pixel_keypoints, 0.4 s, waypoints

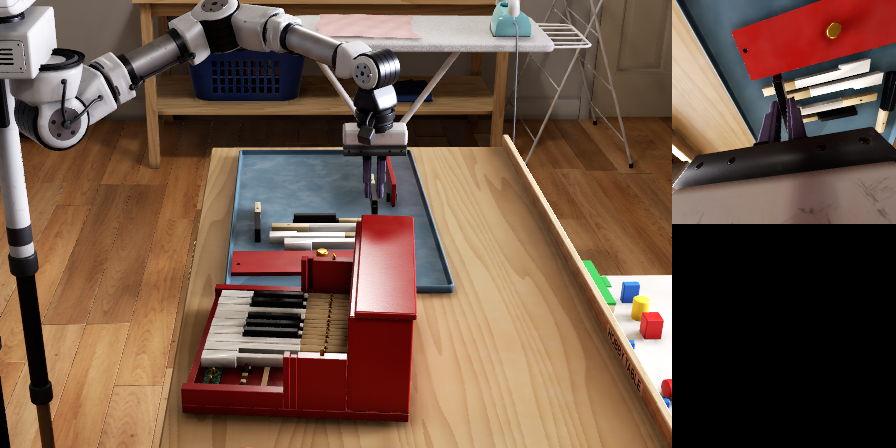R 68 -61 1921, 0 91 41, -100 1 -2, 10. Base. Camera 843, 1 -91 -40

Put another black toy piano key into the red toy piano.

R490338428496440429481439430
